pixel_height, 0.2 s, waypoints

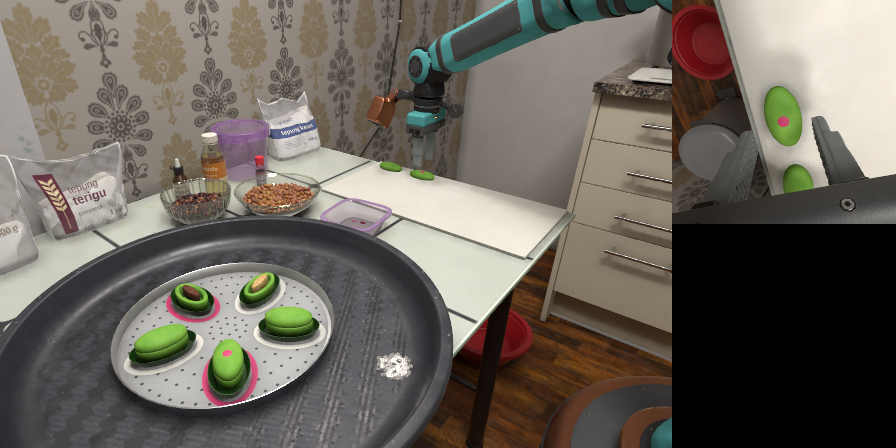R 213 389 1091, 0 100 0, -63 0 -78, 49. Camera 449, -1 46 89, 100 2 0

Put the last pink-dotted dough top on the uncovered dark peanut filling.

R421164040
